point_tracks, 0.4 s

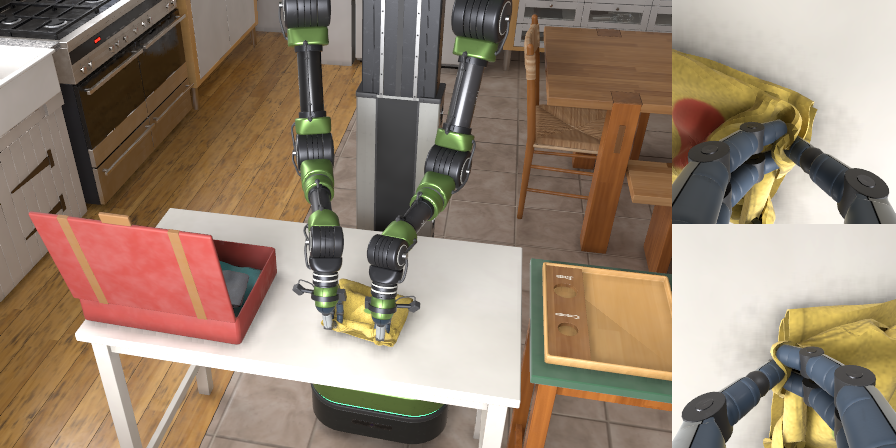R -4 240 1776, 15 65 74, 21 -76 62, 0, tips 0 -7 146, 12 3 147, -12 4 147. L 111 259 1745, 2 63 77, -15 77 -62, 0, tips 0 7 145, 12 -6 147, -12 -4 146. Base. Camera 1232, -1 -83 -56
0: (325.6, 291.7, 1.687)
1: (332.6, 323.2, 1.770)
2: (334.3, 316.5, 1.782)
3: (0.000, -0.007, 0.146)
4: (0.012, 0.003, 0.147)
5: (-0.012, 0.004, 0.147)
10: (382.0, 302.7, 1.652)
11: (380.2, 333.2, 1.738)
12: (381.2, 326.1, 1.751)
13: (0.000, 0.007, 0.145)
14: (0.012, -0.006, 0.147)
15: (-0.012, -0.004, 0.146)
base: (0.000, 0.000, 0.000)

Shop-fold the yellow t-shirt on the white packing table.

0: (323.9, 300.8, 1.676)
1: (332.3, 325.5, 1.771)
2: (333.5, 318.1, 1.781)
3: (0.000, 0.025, 0.124)
4: (0.012, -0.022, 0.132)
5: (-0.012, -0.022, 0.132)
10: (379.1, 313.7, 1.637)
11: (379.1, 337.1, 1.736)
12: (379.8, 329.1, 1.746)
13: (0.000, -0.024, 0.125)
14: (0.012, 0.022, 0.132)
15: (-0.012, 0.019, 0.133)
